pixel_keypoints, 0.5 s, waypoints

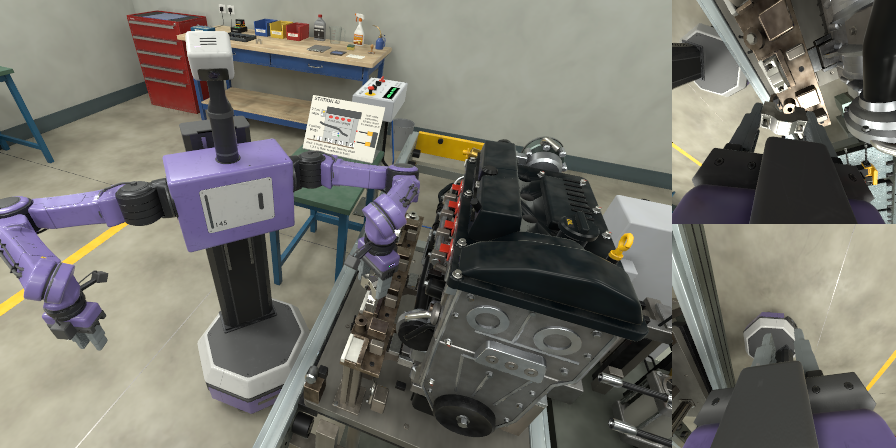R -569 275 809, -4 78 62, -100 -8 3, 30. L 90 146 849, -5 78 63, 55 55 -63, 59. Base. Camera 920, 5 -78 -62

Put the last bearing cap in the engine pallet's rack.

R235626500 L531579429524650430527614439 B500500500
